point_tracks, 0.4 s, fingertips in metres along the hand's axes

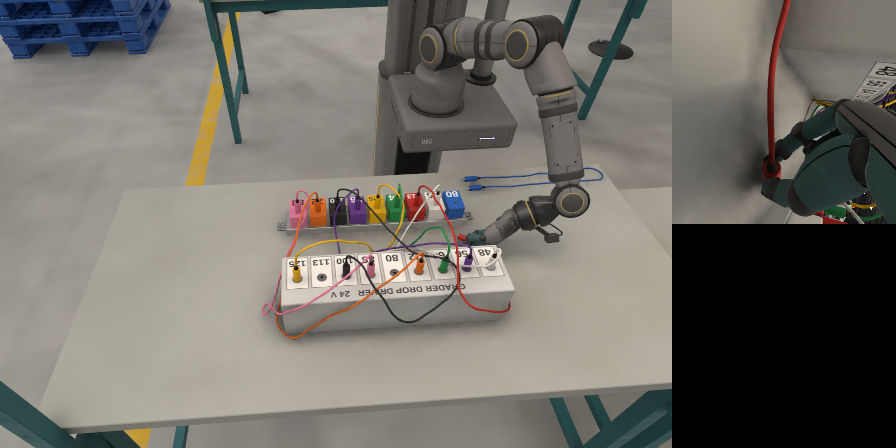R 298 33 982, -49 12 87, -75 45 -48, 0, tips 11 31 103, 19 50 106, 5 37 55. Base. Camera 748, -1 -69 -72
0: (512.8, 232.1, 0.878)
1: (470.7, 235.5, 0.987)
2: (465.3, 239.6, 0.978)
3 thumb: (0.011, 0.031, 0.103)
4 index: (0.019, 0.050, 0.106)
5 middle: (0.005, 0.037, 0.055)
base: (0.000, 0.000, 0.000)

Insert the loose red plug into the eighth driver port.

0: (518.0, 222.7, 0.859)
1: (474.8, 227.1, 0.968)
2: (469.4, 231.4, 0.959)
3 thumb: (0.015, 0.043, 0.099)
4 index: (0.016, 0.035, 0.100)
5 middle: (0.005, 0.037, 0.053)
